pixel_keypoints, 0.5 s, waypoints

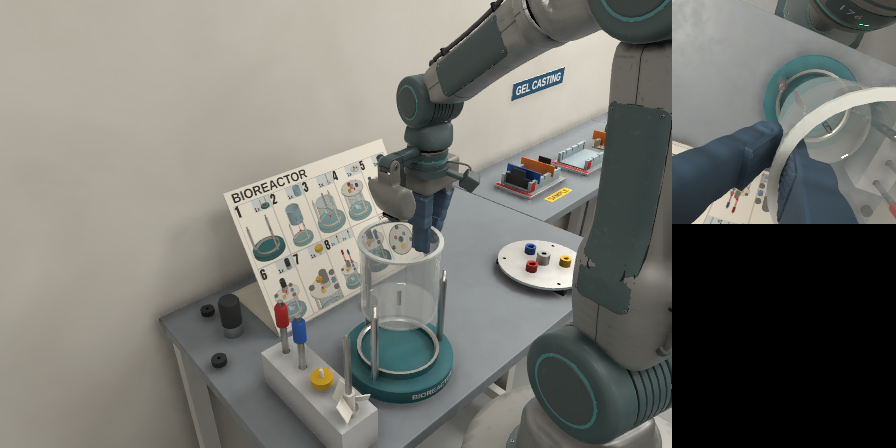R 148 32 878, 4 87 49, -72 37 -58, 4. Base. Camera 698, -4 -87 -49

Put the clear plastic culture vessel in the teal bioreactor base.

R586490543587575538580582542 B500500500
